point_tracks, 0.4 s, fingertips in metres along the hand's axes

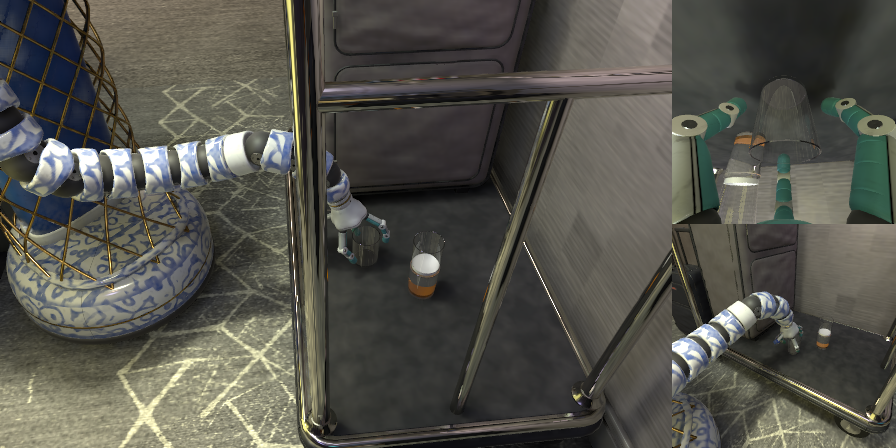R 73 48 1380, 41 67 62, 55 -72 42, 94, tips 0 -55 146, 48 27 146, -48 27 146. Camera 1307, 0 -71 -70
0: (345.2, 209.5, 1.306)
1: (351.7, 258.2, 1.356)
2: (375.1, 225.6, 1.404)
3 thumb: (0.000, -0.055, 0.146)
4 index: (0.048, 0.027, 0.146)
5 middle: (-0.048, 0.027, 0.146)

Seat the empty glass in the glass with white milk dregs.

0: (345.2, 209.5, 1.306)
1: (352.9, 256.4, 1.359)
2: (373.9, 227.2, 1.402)
3 thumb: (0.000, -0.049, 0.146)
4 index: (0.043, 0.024, 0.146)
5 middle: (-0.042, 0.024, 0.146)
